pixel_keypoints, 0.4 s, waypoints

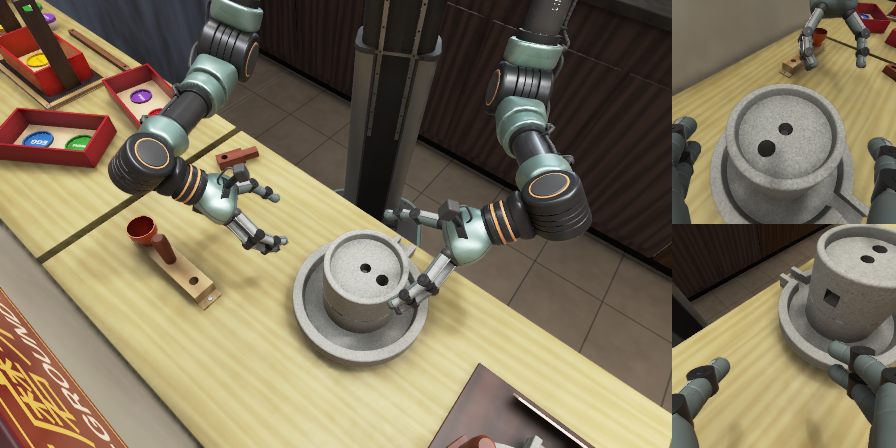R -111 -5 705, 70 34 63, 15 79 -59, 88, tips 0 -58 146, 12 47 147, -12 48 147. L 90 51 616, -83 32 46, 1 -81 59, 126, tips 0 83 141, 12 -82 142, -12 -82 142. Base. Camera 1491, 4 -58 -81

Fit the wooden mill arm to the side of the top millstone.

R359419582410435574414482601t500515500i500489500m500488500 L631512500t500501500i500500500m500500500 B500500500
